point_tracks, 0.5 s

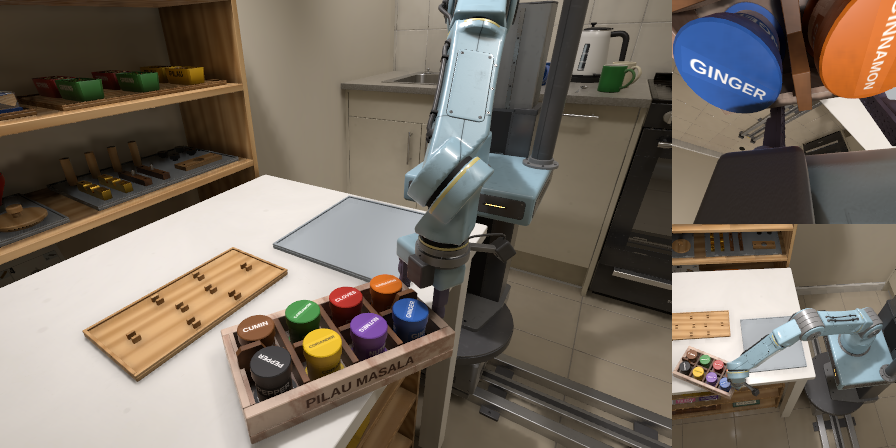R 143 122 545, 3 89 46, -42 -40 81, 72. Base. Camera 400, -3 -89 -46
0: (442.6, 234.7, 0.490)
1: (456.5, 327.9, 0.508)
2: (415.5, 290.3, 0.582)
base: (0.000, 0.000, 0.000)

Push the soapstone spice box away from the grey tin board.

0: (429.2, 234.4, 0.491)
1: (444.8, 327.3, 0.508)
2: (403.5, 290.8, 0.582)
base: (0.000, 0.000, 0.001)
